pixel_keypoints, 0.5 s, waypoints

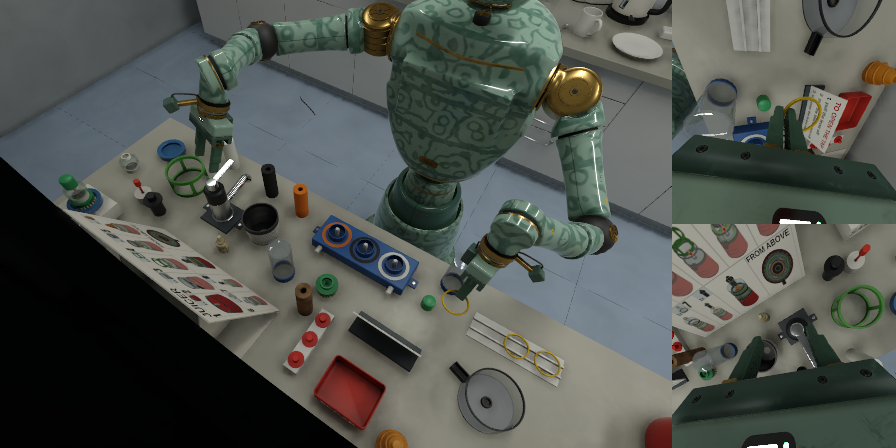R -306 -154 885, -31 73 61, -63 -64 45, 60. L 277 149 812, -25 71 65, -64 39 -67, 4. Base. Camera 898, 3 -57 -82

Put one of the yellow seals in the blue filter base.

R376333500 L578478601554532600560527592 B500500500
